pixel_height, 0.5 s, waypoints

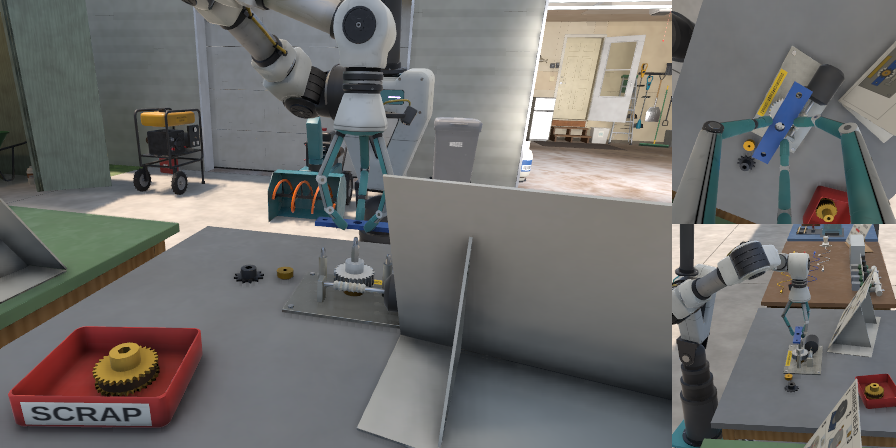R 40 205 648, 0 100 1, -22 1 -98, 36, tips 0 -27 200, 20 12 199, -20 12 199. Base. Camera 340, 1 31 95, 100 -3 0

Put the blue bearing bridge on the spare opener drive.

R355228123500501500485t500507499i499495499m501495499 B500500500
